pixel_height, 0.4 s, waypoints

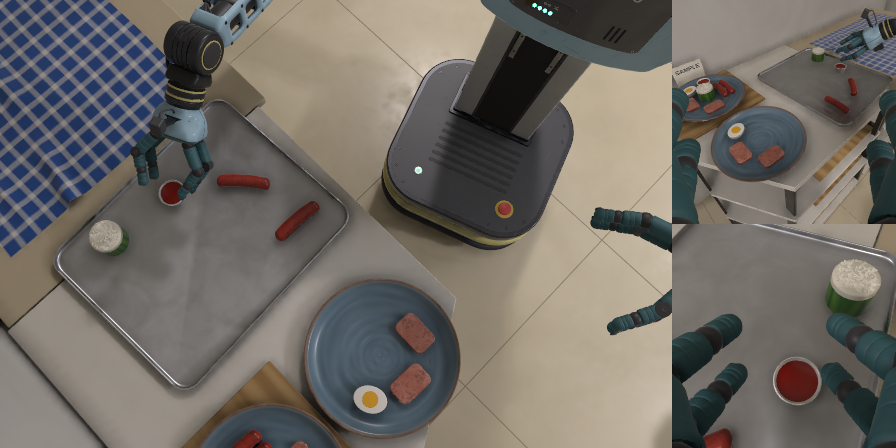R -270 1004 302, -27 58 -77, -94 1 34, 50, tips 19 -33 131, 19 34 131, -19 33 131, -19 -33 131. L 336 766 119, -97 25 -5, -4 5 100, 112, tips 19 66 131, 19 -66 131, -19 -66 131, -19 66 131. Base. Camera 1104, 0 97 22, 100 0 0

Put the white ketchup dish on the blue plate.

R161177099500503500501t500500500i500500500m500500500r500500500 L612270338500500500500 B500500500
